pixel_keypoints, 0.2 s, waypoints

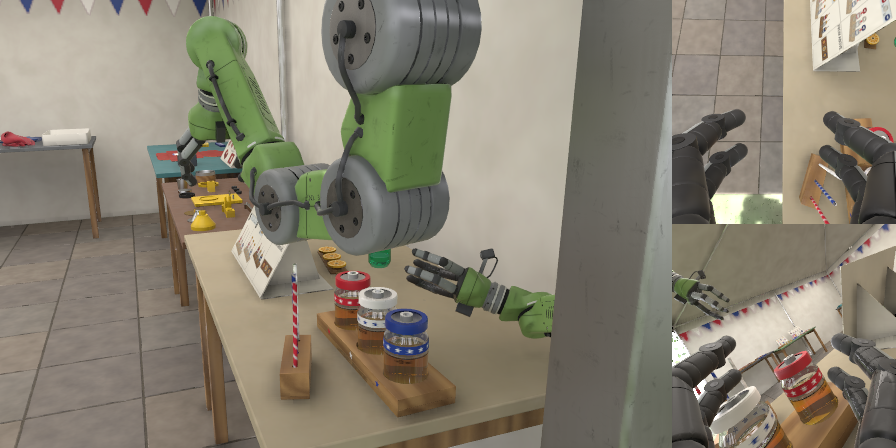R 162 87 1177, -90 -35 24, 15 26 95, 88, tips 18 -52 147, 18 52 146, -18 52 147, -18 -52 147. L -218 -97 1057, -15 69 71, 95 -10 30, 71, tips 19 44 146, 18 -44 147, -18 -44 146, -18 44 146. Base. Camera 543, -1 -97 -25

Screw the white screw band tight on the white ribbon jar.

R636607500579587485576585485t500500500i500500500m500500500r500500500 L381339499406417500353422499t500500500i500499500m500499500r500500500 B500500500
